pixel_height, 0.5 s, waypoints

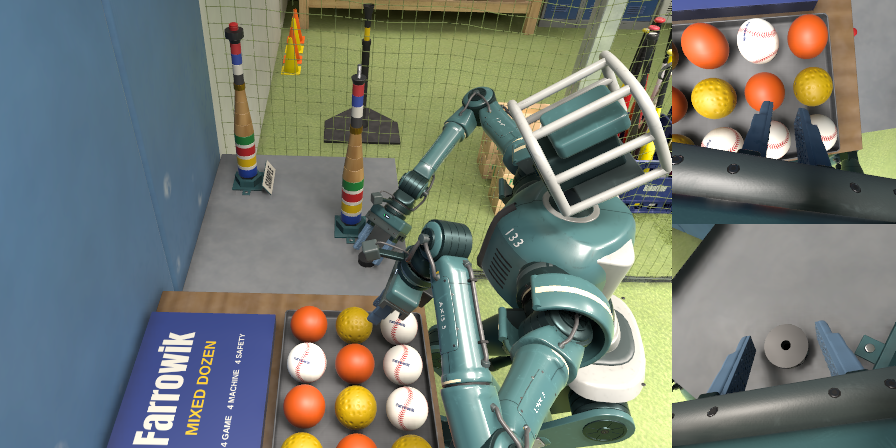R 107 999 1027, -53 71 -46, -65 1 76, 65. L 91 736 616, -39 91 14, 34 0 94, 24. Base. Camera 1030, 2 66 75, 100 -2 0

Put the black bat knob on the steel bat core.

R367255019500500500500 L377309294 B500500500
